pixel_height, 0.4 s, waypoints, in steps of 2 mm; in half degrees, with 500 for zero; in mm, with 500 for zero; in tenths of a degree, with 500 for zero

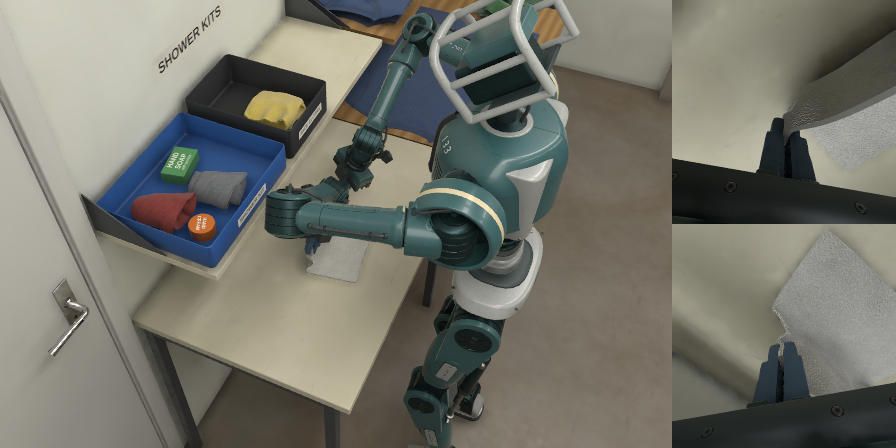R 5 1355 1295, -30 95 12, 51 27 -82, 3. L -76 1379 1111, -28 96 -2, 91 27 31, 3. Base. Camera 2255, -1 76 65, 100 1 0

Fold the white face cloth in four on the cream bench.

R347191442500500501501 L322249435510492516501 B500500500
